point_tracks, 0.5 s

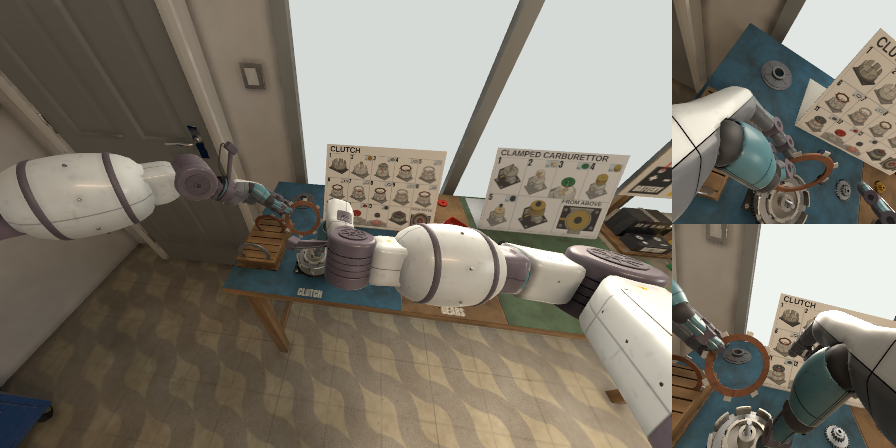R -28 12 622, -28 30 91, 25 -89 37, 81, tips 21 -10 153, 22 127 154, 9 54 93. L -148 -42 672, 83 47 30, 23 20 -95, 0, tips 22 -48 152, 34 -65 154, 5 -66 154. Base. Head 6 46. Camera 645, 0 -70 -72
0: (337.0, 212.7, 0.513)
1: (319.8, 244.2, 0.604)
2: (329.5, 211.5, 0.641)
3: (0.021, -0.010, 0.153)
4: (0.022, 0.127, 0.154)
5: (0.009, 0.054, 0.093)
10: (247.7, 188.4, 0.635)
11: (285.8, 209.4, 0.662)
12: (285.6, 208.4, 0.681)
13: (0.022, -0.048, 0.152)
14: (0.034, -0.065, 0.154)
15: (0.005, -0.066, 0.154)
base: (0.000, 0.000, 0.000)
head: (0.109, 0.799)

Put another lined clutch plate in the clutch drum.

0: (336.9, 212.8, 0.512)
1: (319.7, 244.3, 0.604)
2: (329.5, 211.6, 0.641)
3: (0.021, -0.011, 0.152)
10: (259.4, 209.8, 0.636)
11: (299.5, 225.0, 0.655)
12: (298.3, 226.1, 0.674)
13: (0.026, -0.078, 0.139)
14: (0.029, -0.045, 0.144)
15: (0.006, -0.056, 0.149)
head: (0.107, 0.799)
